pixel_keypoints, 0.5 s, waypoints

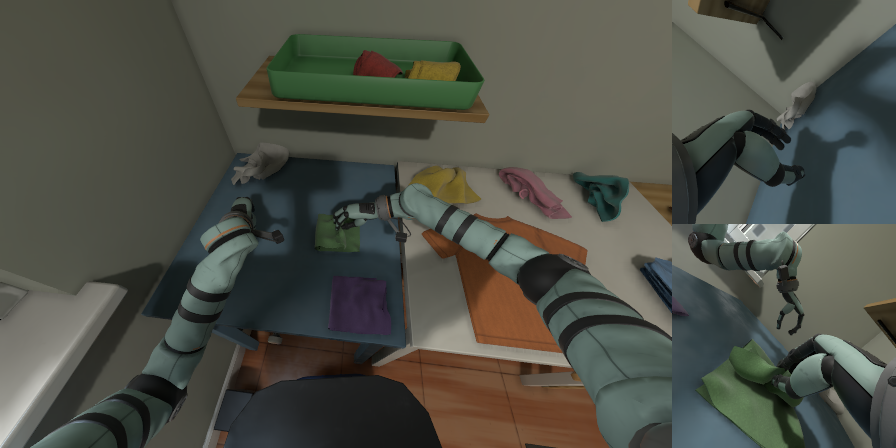R 13 8 621, -54 48 69, -84 -35 -42, 0, tips 13 36 103, 18 46 105, 3 45 103. L -219 -16 583, -11 26 96, 28 93 -22, 34, tips 12 -16 104, 18 -63 106, 3 -63 105. Base. Head -3 41. Camera 1278, 1 -59 -81

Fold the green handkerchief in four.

R537473518t503516493i498486494m500496498 L402465500418506499414473502t500500500i500500500m500500500 B500500500
